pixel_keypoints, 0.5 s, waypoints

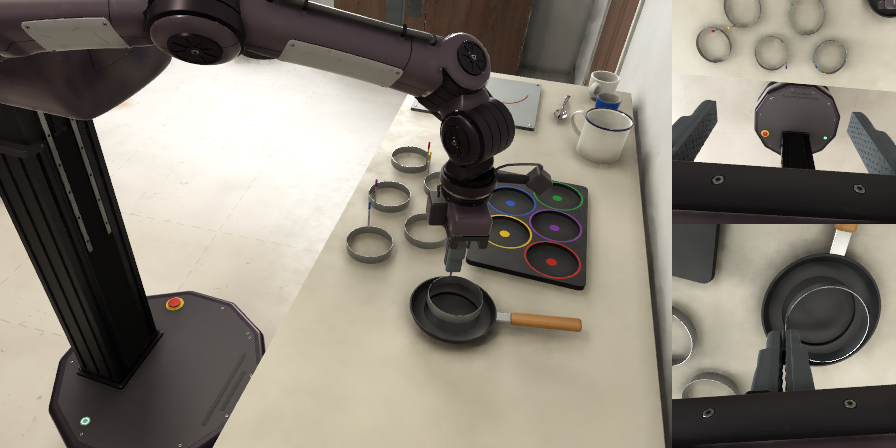R 164 51 792, 0 76 65, 1 65 -76, 3. L 96 -280 783, -1 76 65, -33 61 -72, 110. Camera 624, 0 -76 -64

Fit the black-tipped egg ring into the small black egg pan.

R627454501613549499616563503 L575100500554223500577174500
